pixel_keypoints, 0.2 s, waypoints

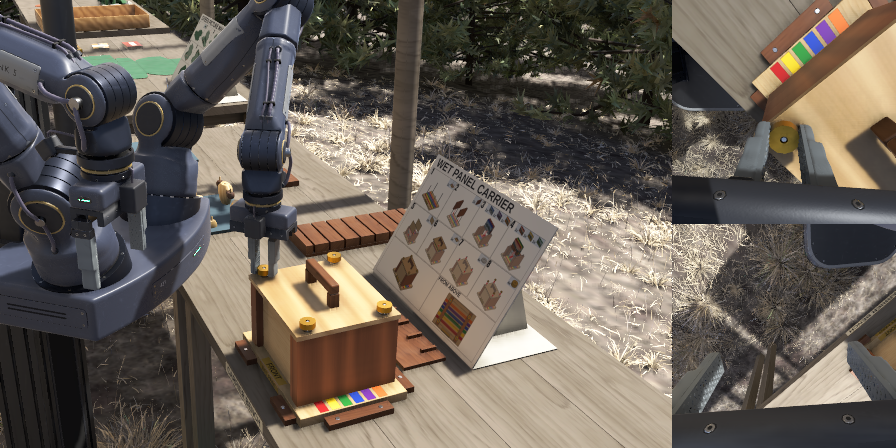R -292 47 1074, -2 91 41, 27 -39 88, 110. L -130 79 1471, -2 91 41, 93 16 -32, 24. Base. Camera 1629, 2 -91 -41

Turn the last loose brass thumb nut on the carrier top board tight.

L427473500442568498414559501 B500500500
